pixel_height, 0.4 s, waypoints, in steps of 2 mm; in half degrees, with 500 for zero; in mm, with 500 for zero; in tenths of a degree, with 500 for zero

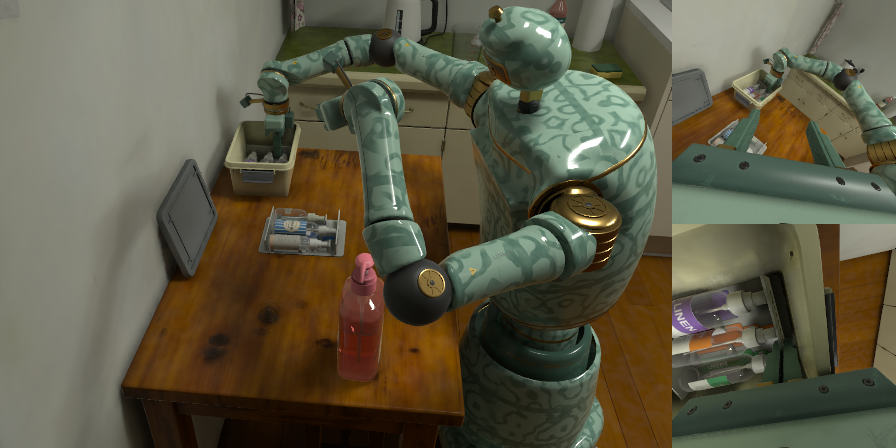R -147 824 1414, 0 100 0, 6 0 100, 2. L 13 492 1006, -24 43 87, 91 -21 36, 65. Base. Camera 1618, 1 60 80, 100 -1 0

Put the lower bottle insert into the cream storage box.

R277151395500500500515 L338105563 B500500500
